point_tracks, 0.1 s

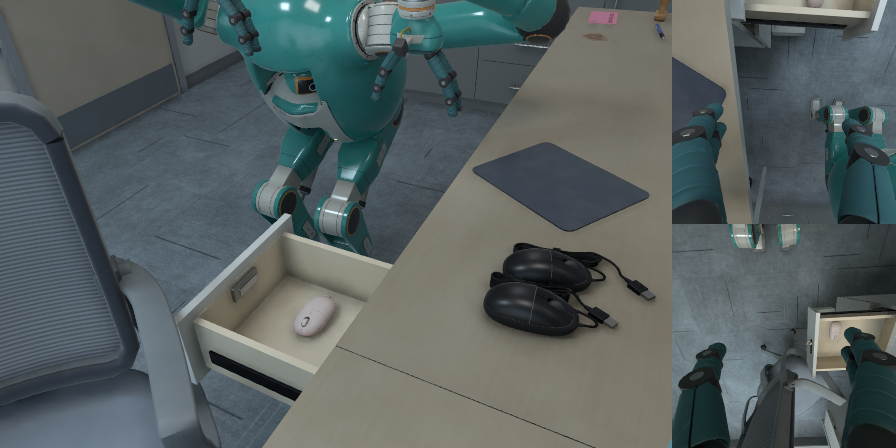R -211 -329 979, 7 81 59, 87 24 -43, 126, tips 0 -75 146, 12 74 147, -12 74 147. L 140 -221 968, 7 80 59, -87 -25 43, 126, tips 0 75 145, 12 -74 147, -12 -74 147. Camera 740, -6 -81 -58
0: (203.8, -32.1, 0.908)
1: (187.2, 36.2, 1.011)
2: (250.2, 44.3, 0.947)
3: (0.000, -0.075, 0.146)
4: (0.012, 0.074, 0.147)
5: (-0.012, 0.074, 0.147)
10: (415.1, 29.9, 0.897)
11: (376.6, 92.6, 0.999)
12: (453.3, 104.7, 0.937)
13: (0.000, 0.075, 0.145)
14: (0.012, -0.074, 0.147)
15: (-0.012, -0.074, 0.147)

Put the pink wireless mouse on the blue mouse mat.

0: (205.3, -25.8, 0.915)
1: (188.7, 41.5, 1.017)
2: (251.4, 49.8, 0.954)
10: (415.5, 35.7, 0.904)
11: (377.0, 97.5, 1.006)
12: (453.1, 109.9, 0.943)
